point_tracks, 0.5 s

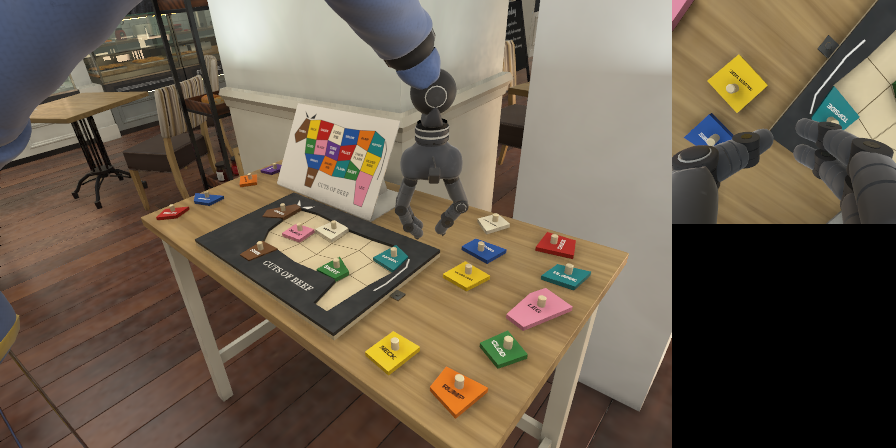R 188 2 841, 9 86 50, -98 -2 20, 23, tips 0 -23 176, 15 22 178, -15 22 178. Base. Camera 529, -10 -86 -49
0: (429.8, 169.0, 0.781)
1: (439.1, 224.4, 0.836)
2: (417.5, 224.0, 0.845)
3: (0.000, -0.023, 0.176)
4: (0.015, 0.022, 0.178)
5: (-0.015, 0.022, 0.178)
base: (0.000, 0.000, 0.000)

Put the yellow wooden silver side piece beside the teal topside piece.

0: (473.9, 190.6, 0.746)
1: (481.4, 248.7, 0.795)
2: (458.8, 244.6, 0.815)
4: (0.015, 0.023, 0.178)
5: (-0.015, 0.021, 0.178)
